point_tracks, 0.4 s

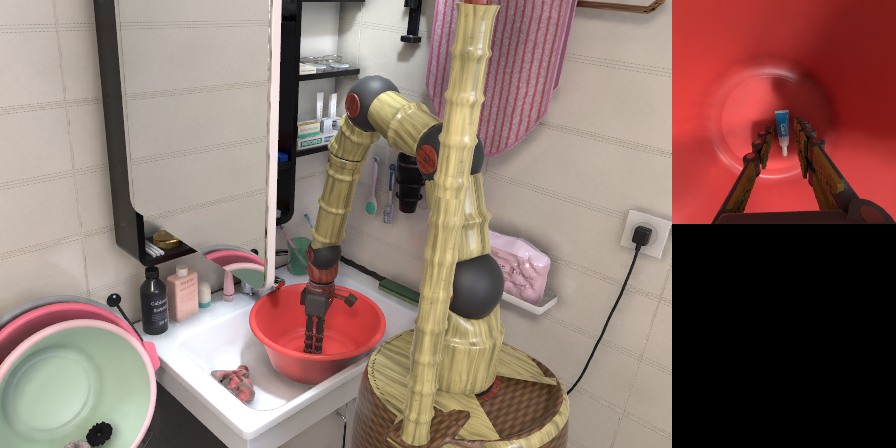R -52 321 1553, -9 91 40, -27 37 -89, 33. Camera 971, 6 -91 -40
0: (318.2, 307.3, 1.504)
1: (317.8, 341.3, 1.576)
2: (311.7, 352.6, 1.529)

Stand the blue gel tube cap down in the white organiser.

0: (317.7, 310.1, 1.511)
1: (317.1, 343.4, 1.584)
2: (311.8, 355.1, 1.537)
